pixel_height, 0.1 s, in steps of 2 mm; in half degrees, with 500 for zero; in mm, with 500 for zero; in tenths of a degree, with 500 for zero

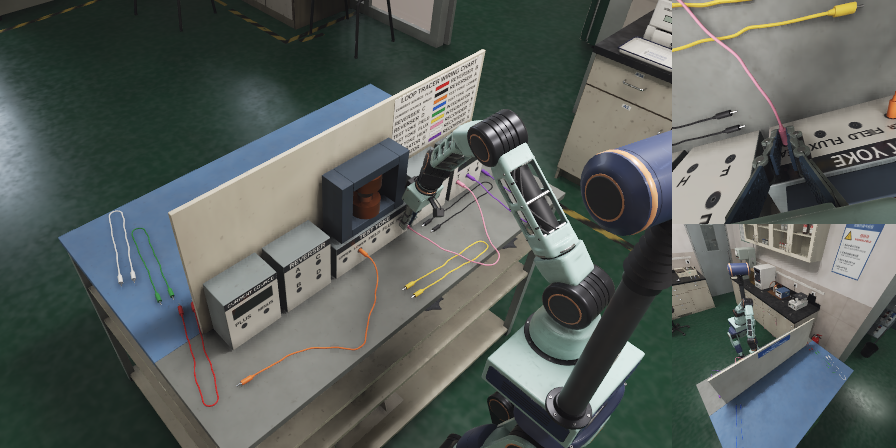R 214 1200 1229, -19 96 21, -75 0 -66, 11. Base. Camera 2096, 0 70 71, 100 0 0

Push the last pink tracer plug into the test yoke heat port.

R406221448500500500489 B500500500
